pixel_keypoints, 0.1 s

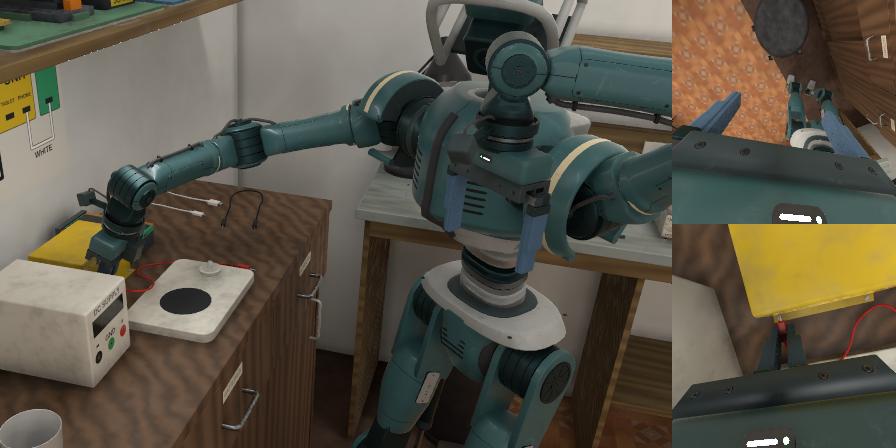R -419 104 1269, -39 79 48, 25 -41 88, 10. L 179 19 832, -6 90 43, -55 -39 74, 110. Base. Camera 713, 6 -90 -43

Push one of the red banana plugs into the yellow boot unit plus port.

R279506502261586505266578498 L665379500
